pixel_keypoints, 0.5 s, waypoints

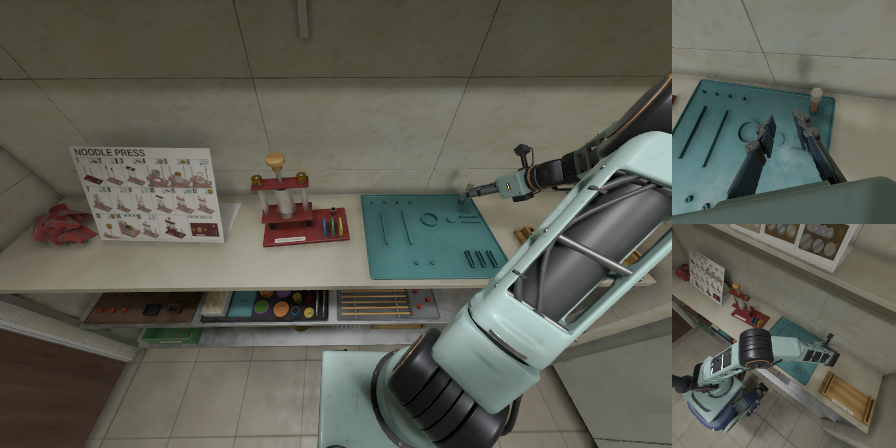R 450 -103 745, -29 7 96, 89 -34 29, 32. Base. Camera 615, 0 -65 -76

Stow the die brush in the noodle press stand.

R682444563639455551649447551 B500500500
